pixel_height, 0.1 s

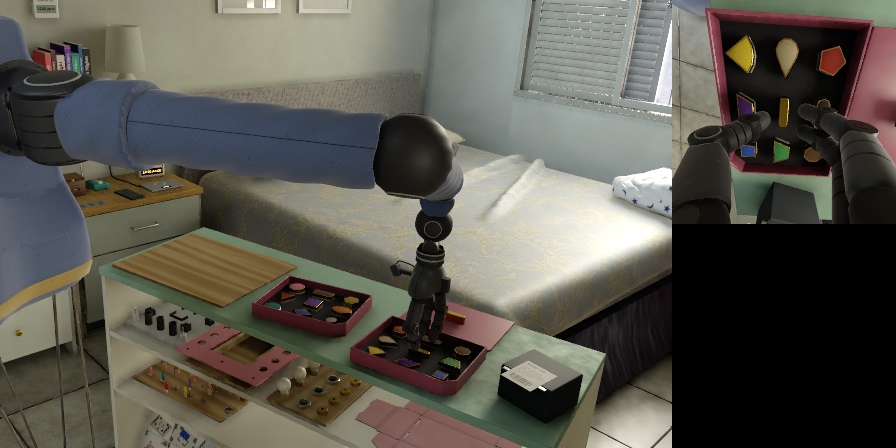R 221 732 1294, -1 100 0, 54 1 84, 35, tips 0 -30 177, 15 28 178, -15 28 178. Base. Camera 798, 2 35 94, 100 -5 0

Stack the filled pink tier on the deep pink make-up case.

R419341052500500500489t500506500i500495500m500496500 B500500500
